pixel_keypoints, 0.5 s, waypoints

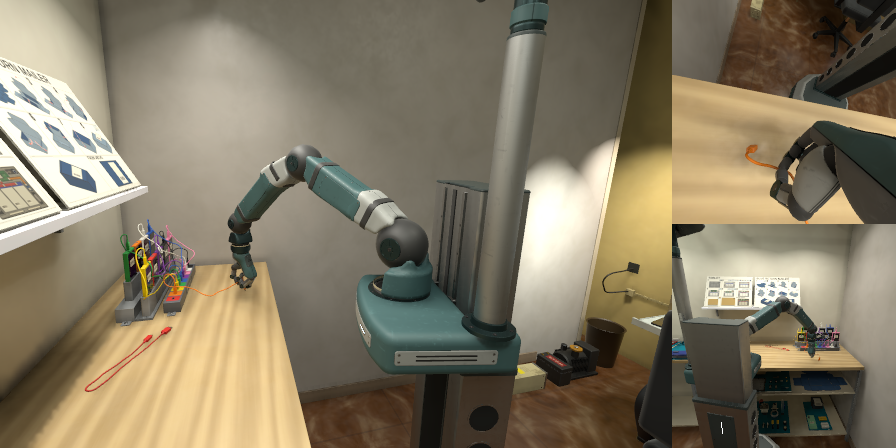R -354 216 1166, -59 72 36, 73 67 -13, 0, tips 18 39 107, 19 51 108, 7 45 63. Base. Camera 501, 3 -98 -20

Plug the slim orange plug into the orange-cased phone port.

R407568476387601473392607473t501509495i502491494m500500500 B500500500
